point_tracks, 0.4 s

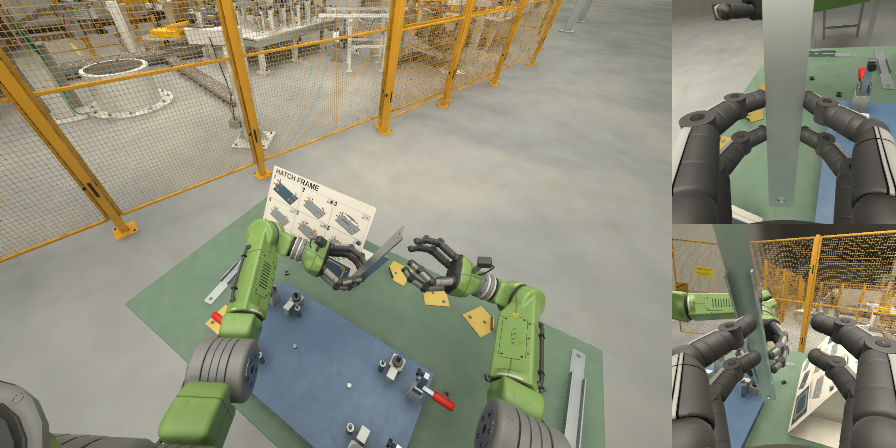R 180 76 635, -92 -38 10, 37 -74 56, 46, tips 19 -31 146, 18 31 146, -18 31 147, -18 -31 146. L 58 125 699, 92 38 6, -29 80 -53, 26, tips 18 21 146, 18 -21 146, -18 -21 146, -18 21 146. Base. Camera 1675, 0 -71 -70
0: (462.7, 276.8, 0.623)
1: (409.6, 267.7, 0.616)
2: (415.6, 244.7, 0.653)
3: (0.019, -0.031, 0.146)
4: (0.018, 0.031, 0.146)
5: (-0.018, 0.031, 0.147)
6: (-0.018, -0.031, 0.146)
10: (314.0, 254.6, 0.692)
11: (355.6, 280.1, 0.687)
12: (360.0, 264.2, 0.711)
13: (0.018, 0.021, 0.146)
14: (0.018, -0.021, 0.146)
15: (-0.018, -0.021, 0.146)
16: (-0.018, 0.021, 0.146)
base: (0.000, 0.000, 0.000)

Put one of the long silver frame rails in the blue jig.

0: (453.0, 280.3, 0.624)
1: (399.9, 279.7, 0.611)
2: (402.7, 254.4, 0.648)
10: (312.1, 258.3, 0.698)
11: (356.8, 275.8, 0.685)
12: (359.0, 265.0, 0.702)
13: (0.018, -0.002, 0.136)
14: (0.018, 0.012, 0.129)
15: (-0.018, 0.012, 0.129)
16: (-0.018, -0.012, 0.129)
